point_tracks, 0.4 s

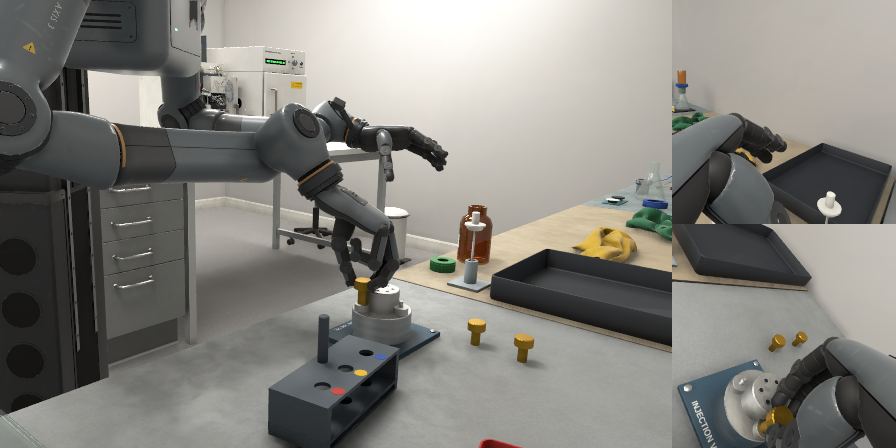R 37 76 806, -4 98 21, 98 8 -17, 15, tips 17 32 123, 25 63 124, 6 63 124, -13 40 61. L 158 -115 1131, 43 77 -47, -90 35 -25, 96, tips 17 13 122, 29 -106 123, 6 -107 125, -18 -107 121. Base. Camera 337, 4 -98 -21
0: (365.5, 192.6, 0.781)
1: (349.0, 275.5, 0.809)
2: (373.4, 277.7, 0.803)
3: (0.017, 0.032, 0.123)
4: (0.025, 0.063, 0.124)
5: (0.006, 0.063, 0.124)
6: (-0.013, 0.040, 0.061)
10: (386.1, 123.2, 1.187)
11: (388.8, 174.5, 1.116)
12: (439.7, 155.4, 1.145)
13: (0.017, 0.013, 0.122)
14: (0.029, -0.106, 0.123)
15: (0.006, -0.107, 0.125)
16: (-0.018, -0.107, 0.121)
base: (0.000, 0.000, 0.000)

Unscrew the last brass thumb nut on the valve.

0: (364.4, 192.6, 0.781)
1: (354.8, 277.8, 0.800)
2: (365.2, 275.4, 0.812)
3: (0.020, 0.059, 0.112)
4: (0.024, 0.049, 0.119)
5: (0.006, 0.048, 0.117)
6: (-0.013, 0.041, 0.057)
10: (386.4, 123.4, 1.187)
11: (389.1, 174.7, 1.116)
12: (440.0, 155.7, 1.145)
